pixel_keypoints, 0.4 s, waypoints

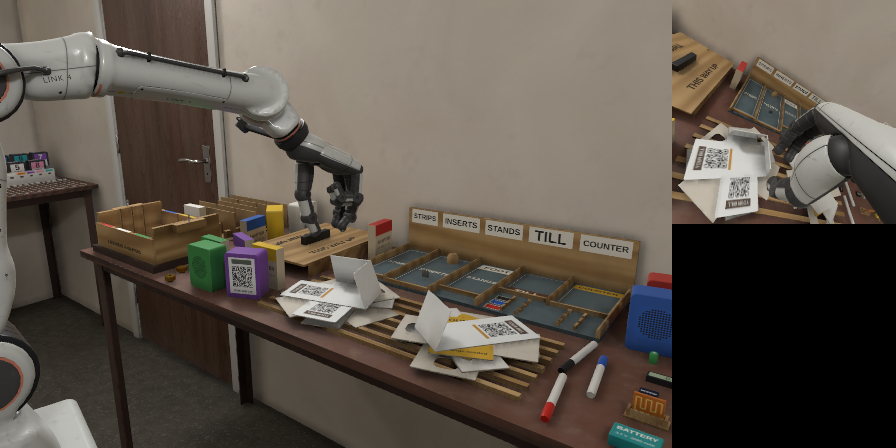R -14 -3 1045, 7 96 28, 80 -22 55, 37, tips 22 34 177, 33 93 178, 9 91 178, -14 57 94, -30 55 85. Base. Camera 470, -2 -97 -25

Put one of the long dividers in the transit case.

R488409499485500506499494494t500515497i499488498m500491498r500500498l500500498
